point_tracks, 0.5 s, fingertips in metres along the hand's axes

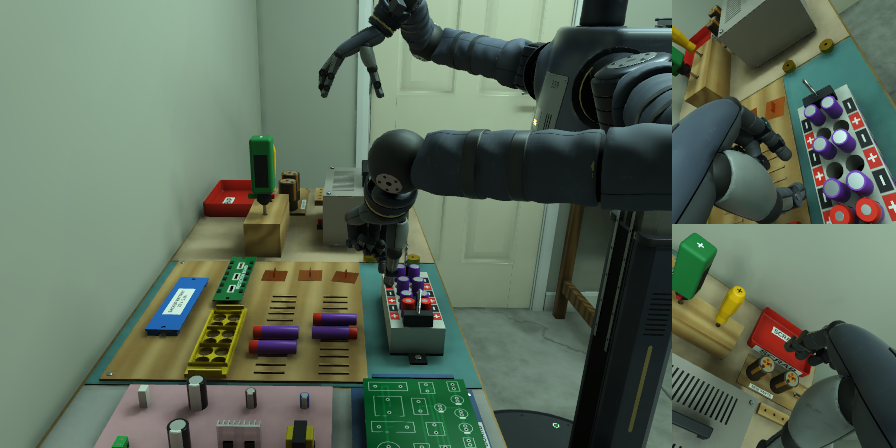R 34 -281 1157, -1 94 35, -100 -3 6, 96, tips 15 -12 123, 21 106 124, 4 106 125, -13 107 122, -28 104 102. L 72 68 789, 1 92 39, 16 38 -91, 13, tips 15 -27 125, 16 -67 126, 6 -43 74, -9 -40 65, -21 -39 59. Base. Camera 430, 1 -94 -35
0: (352.0, 31.4, 1.115)
1: (378.3, 91.4, 1.154)
2: (323.9, 90.7, 1.161)
3 thumb: (0.015, -0.012, 0.123)
4 index: (0.021, 0.106, 0.124)
5 middle: (0.004, 0.106, 0.125)
6 ring: (-0.013, 0.107, 0.122)
7 little: (-0.028, 0.104, 0.102)
10: (386.6, 192.0, 0.743)
11: (387.3, 275.2, 0.774)
12: (381.8, 265.0, 0.804)
13 thumb: (0.015, -0.027, 0.125)
14 index: (0.016, -0.067, 0.126)
15 middle: (0.006, -0.043, 0.074)
16 ring: (-0.009, -0.040, 0.065)
17 little: (-0.021, -0.039, 0.059)
base: (0.000, 0.000, 0.000)

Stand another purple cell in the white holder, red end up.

0: (351.7, 31.5, 1.115)
1: (378.1, 91.5, 1.154)
2: (323.7, 90.8, 1.161)
10: (376.7, 229.4, 0.724)
11: (353.6, 312.0, 0.750)
12: (352.7, 300.4, 0.780)
13 thumb: (0.016, -0.028, 0.125)
14 index: (0.015, -0.066, 0.126)
15 middle: (0.006, -0.044, 0.074)
